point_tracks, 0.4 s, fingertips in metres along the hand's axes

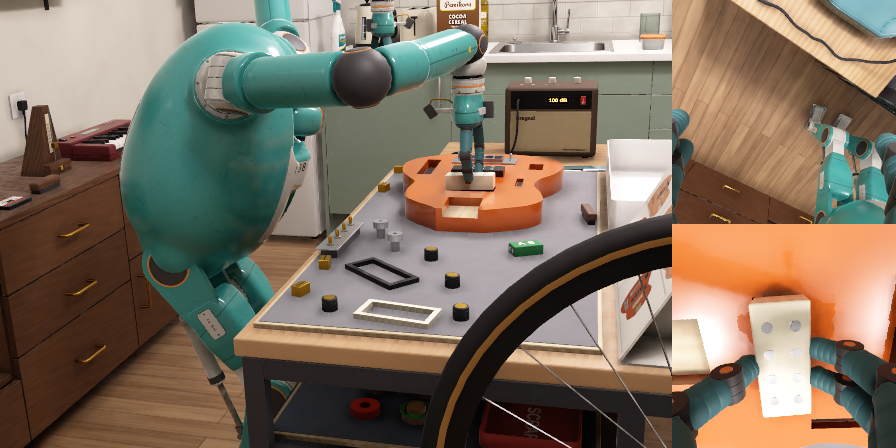R 251 -96 1600, 7 96 26, 29 -27 92, 31, tips 0 -25 144, 12 24 146, -12 24 146. L 124 -394 2208, 5 96 29, 22 27 -94, 126, tips 0 75 145, 12 -74 147, -12 -74 147. Base. Camera 1324, -4 -96 -29
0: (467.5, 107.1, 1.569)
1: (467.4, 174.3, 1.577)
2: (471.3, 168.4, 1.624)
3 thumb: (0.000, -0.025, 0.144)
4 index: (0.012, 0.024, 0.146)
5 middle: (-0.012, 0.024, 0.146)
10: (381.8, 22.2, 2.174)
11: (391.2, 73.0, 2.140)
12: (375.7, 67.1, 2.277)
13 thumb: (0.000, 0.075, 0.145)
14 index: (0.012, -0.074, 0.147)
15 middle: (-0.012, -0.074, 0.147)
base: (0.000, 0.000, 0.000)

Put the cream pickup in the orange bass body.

0: (469.3, 113.7, 1.562)
1: (468.2, 179.8, 1.585)
2: (471.0, 174.4, 1.618)
3 thumb: (0.000, 0.005, 0.132)
4 index: (0.012, -0.001, 0.137)
5 middle: (-0.012, -0.001, 0.136)
10: (381.8, 22.2, 2.174)
11: (391.1, 73.0, 2.140)
12: (375.8, 67.1, 2.277)
